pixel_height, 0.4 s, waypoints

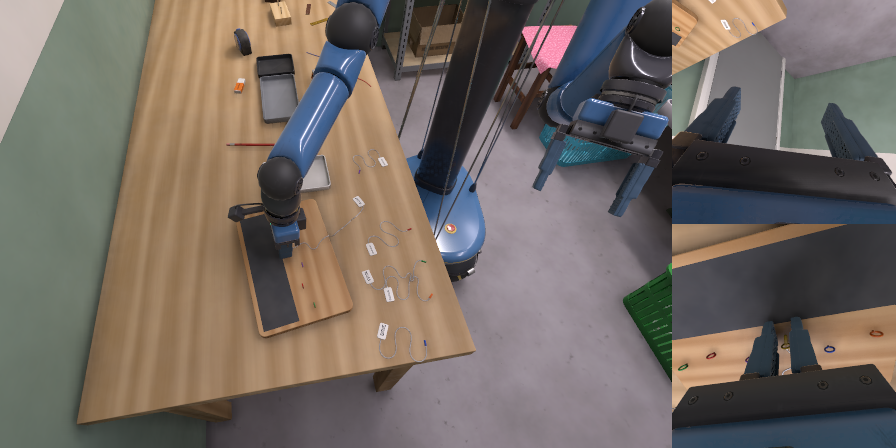R -115 710 381, -8 99 -8, -30 5 95, 18. L 351 416 312, -28 75 -60, 88 -6 -48, 94. Camera 739, 0 85 53, 100 0 0

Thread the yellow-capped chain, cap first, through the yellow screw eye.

R283247029500501500482 L577193323
